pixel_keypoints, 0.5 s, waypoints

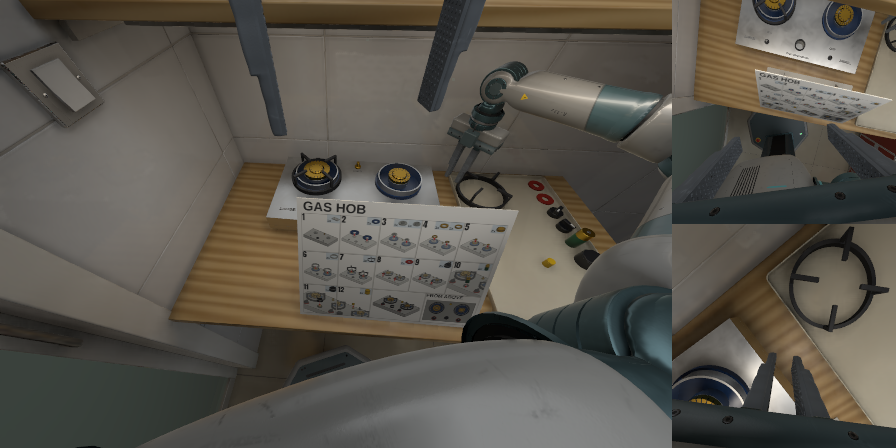R 368 -153 698, 0 60 80, 65 61 -46, 24. L 19 -103 190, 1 60 80, 96 -22 16, 128. Base. Camera 586, 0 -60 -80

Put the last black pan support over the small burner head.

R670390536641432531653443532 L543061502598301501434338501 B500500500
